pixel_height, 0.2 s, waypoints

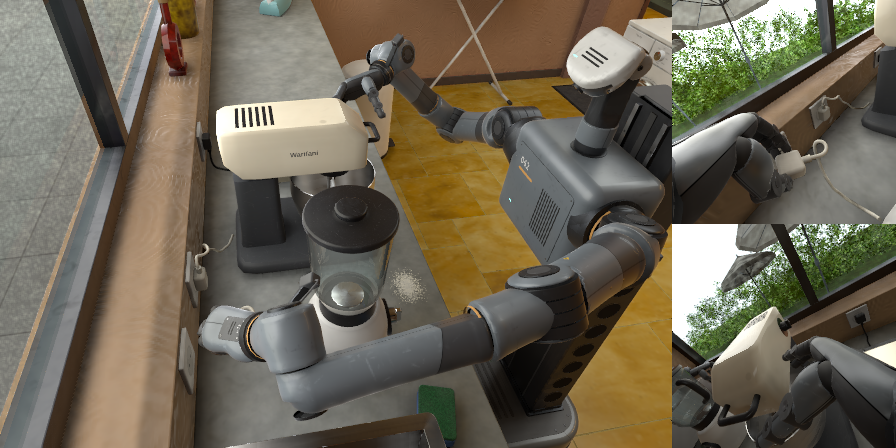R 50 541 982, -2 39 -92, -100 7 5, 96, tips 17 -13 122, 29 106 123, 6 107 125, -18 107 121. L -152 648 440, -3 94 34, 96 12 -25, 29, tips 9 -26 122, 26 -71 125, 6 -72 125, -14 -43 56. Camera 829, 1 67 74, 100 -1 0

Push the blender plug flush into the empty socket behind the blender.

R355113288 L231338174478530524486t512457481i498524492m500525490r500500500
